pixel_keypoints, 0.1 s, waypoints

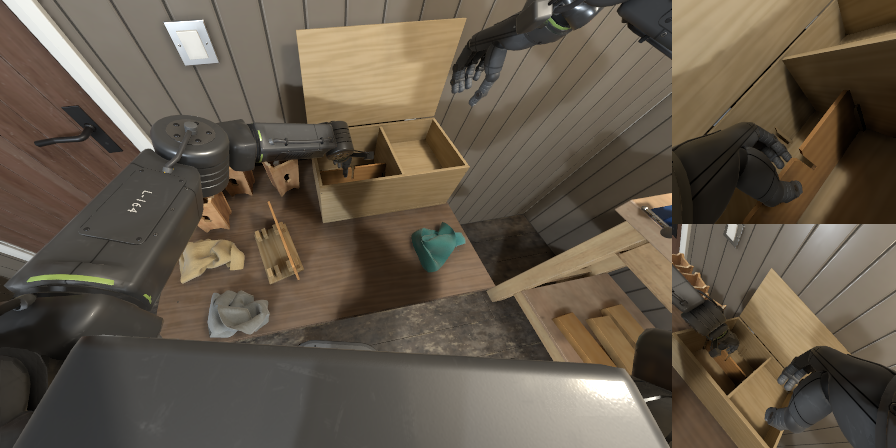R 230 -232 395, 0 53 85, -35 -79 50, 30, tips 13 18 104, 17 61 105, 4 61 105, -11 61 102, -23 63 92. L 31 -172 714, 5 56 83, -8 83 -55, 25, tips 13 -21 105, 18 -58 105, 3 -58 105, -10 -58 103, -23 -60 92. Base. Head 3 57. Camera 611, 0 -54 -84

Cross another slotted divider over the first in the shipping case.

R674162499637313504620293497t500500500i501500500m500500500r500500500l499500500 L508359466508419467509402475t500500500i500499500m500500500r500500500l500500500 E500499
